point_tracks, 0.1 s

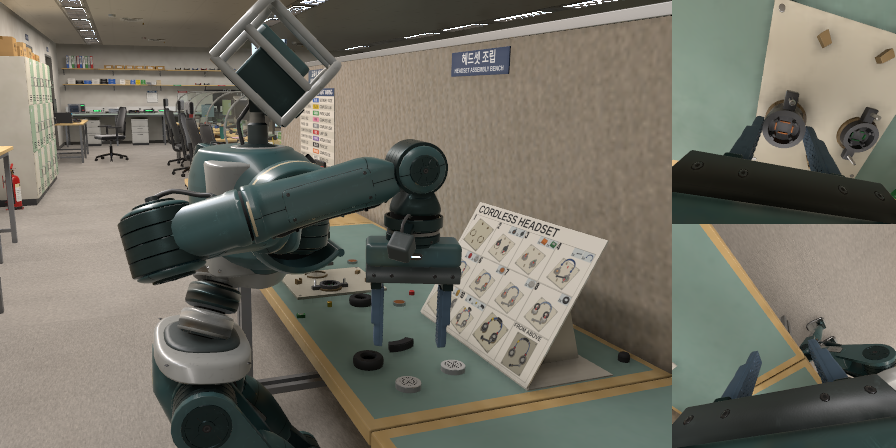R 91 137 763, -1 98 21, -100 -2 4, 66. L -56 103 1764, 0 98 20, 33 19 -93, 55. Base. Camera 517, 0 -98 -21
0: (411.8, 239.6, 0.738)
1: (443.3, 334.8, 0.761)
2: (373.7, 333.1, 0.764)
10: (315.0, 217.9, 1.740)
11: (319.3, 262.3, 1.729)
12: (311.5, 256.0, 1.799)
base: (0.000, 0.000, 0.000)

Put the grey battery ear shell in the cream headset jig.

0: (411.7, 239.7, 0.737)
1: (443.2, 334.9, 0.761)
2: (373.6, 333.1, 0.764)
10: (315.1, 220.4, 1.741)
11: (318.7, 264.3, 1.735)
12: (312.1, 258.7, 1.795)
